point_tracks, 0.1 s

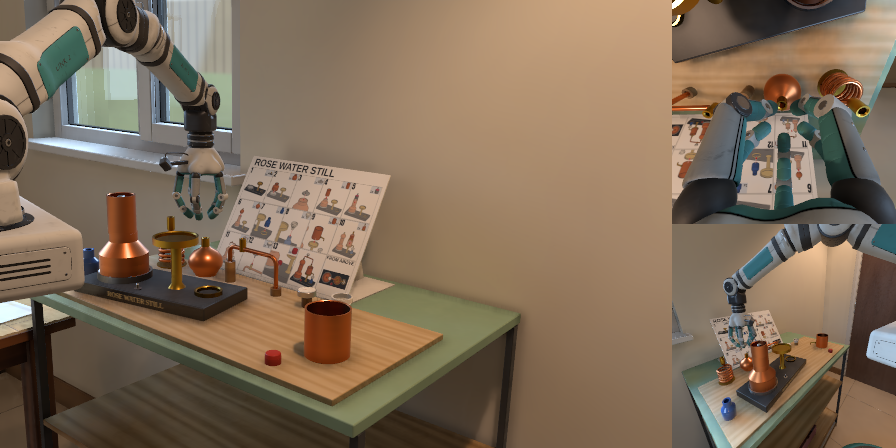R -307 -28 1536, -3 97 22, 6 -22 97, 36, tips 0 -26 146, 24 -8 147, 15 21 146, -15 21 146, -24 -8 147. Base. Camera 492, 3 -97 -23
0: (200.1, 158.5, 1.509)
1: (197.9, 213.2, 1.509)
2: (203.9, 208.3, 1.563)
3: (0.000, -0.026, 0.146)
4: (0.024, -0.008, 0.147)
5: (0.015, 0.021, 0.146)
6: (-0.015, 0.021, 0.146)
7: (-0.024, -0.008, 0.147)
base: (0.000, 0.000, 0.000)

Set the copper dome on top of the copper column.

0: (202.5, 170.9, 1.518)
1: (199.9, 225.4, 1.518)
2: (205.9, 220.0, 1.572)
4: (0.024, -0.008, 0.146)
5: (0.016, 0.021, 0.147)
6: (-0.015, 0.020, 0.146)
7: (-0.024, -0.008, 0.146)
